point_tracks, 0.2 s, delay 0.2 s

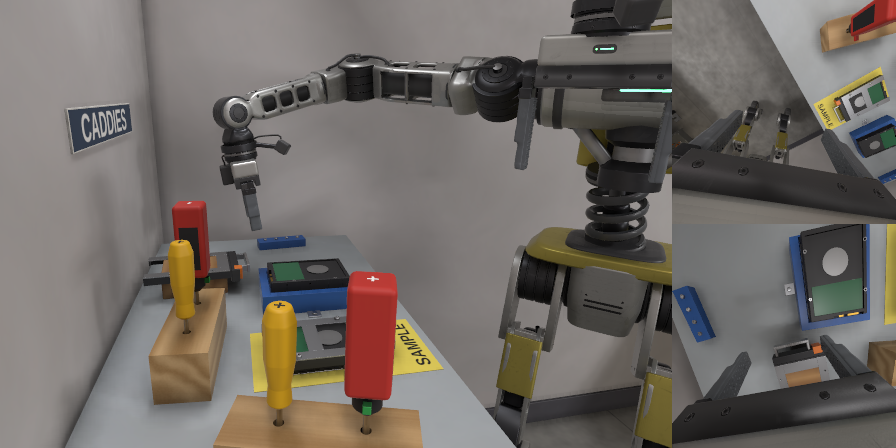R -169 -14 895, 13 94 31, 27 27 -92, 97. L 254 -62 446, -2 96 28, -85 -17 51, 110. Base. Camera 376, 2 -96 -28
0: (240.7, 158.1, 0.858)
1: (249.5, 209.1, 0.949)
2: (255.1, 223.8, 0.841)
10: (607.4, 35.2, 0.413)
11: (516.9, 156.5, 0.479)
12: (662.3, 169.0, 0.413)
base: (0.000, 0.000, 0.000)

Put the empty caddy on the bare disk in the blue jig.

0: (240.8, 163.3, 0.861)
1: (249.4, 213.5, 0.952)
2: (255.1, 228.9, 0.845)
10: (607.7, 35.1, 0.413)
11: (517.2, 156.4, 0.479)
12: (662.6, 168.9, 0.413)
